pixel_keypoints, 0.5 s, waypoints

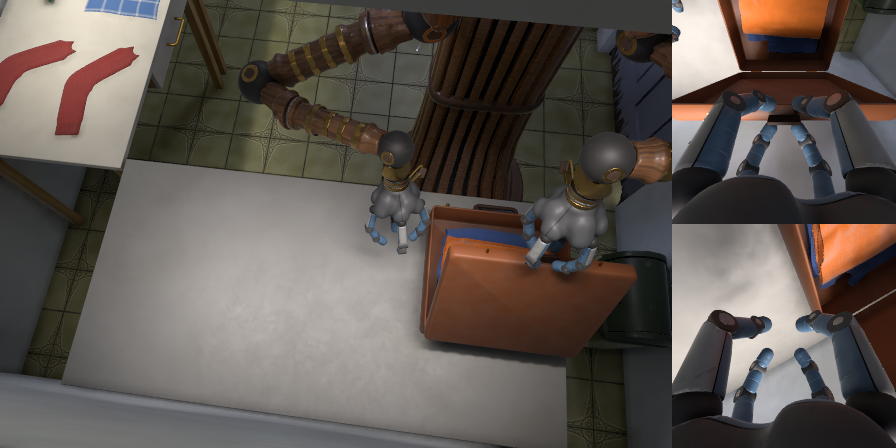R 161 35 1341, 10 71 69, 9 69 -72, 55, tips 0 -37 179, 37 0 179, 0 37 179, -38 0 179. L 430 61 1054, -2 59 81, 79 -48 37, 40, tips 0 30 179, 30 0 179, 0 -29 179, -29 0 179. Base. Camera 1477, -2 -34 -94

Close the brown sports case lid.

R560467500558502502563536498t500500500i500500500m500500500r500500500 L729491505717530506696555504t500500499i501500500m500497501r497498501 B500500500
